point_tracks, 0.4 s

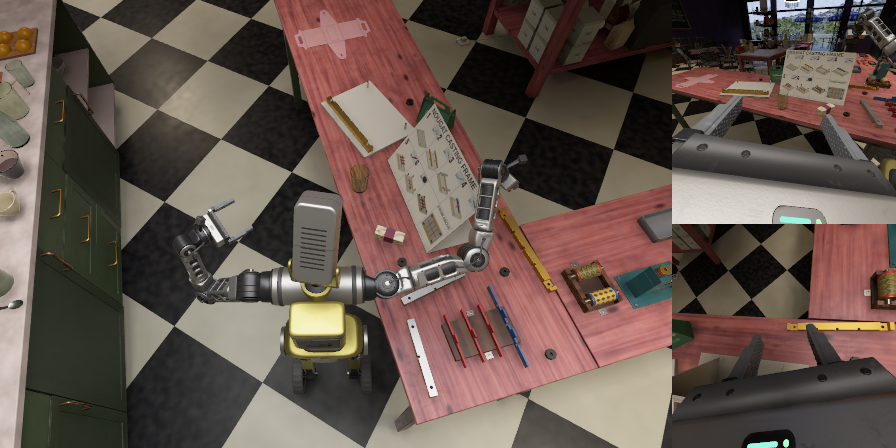R 615 -158 1531, 57 7 82, 52 73 -43, 60. L -332 -30 1484, 79 -49 37, 58 79 -20, 110. Base. Camera 2547, -3 -49 -87
0: (498.6, 173.0, 1.433)
1: (499.7, 171.0, 1.549)
2: (515.4, 186.5, 1.514)
10: (207.9, 231.5, 1.440)
11: (249.3, 229.3, 1.471)
12: (229.2, 199.8, 1.498)
base: (0.000, 0.000, 0.000)

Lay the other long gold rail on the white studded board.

0: (509.5, 193.6, 1.482)
1: (511.9, 191.0, 1.595)
2: (526.0, 207.2, 1.558)
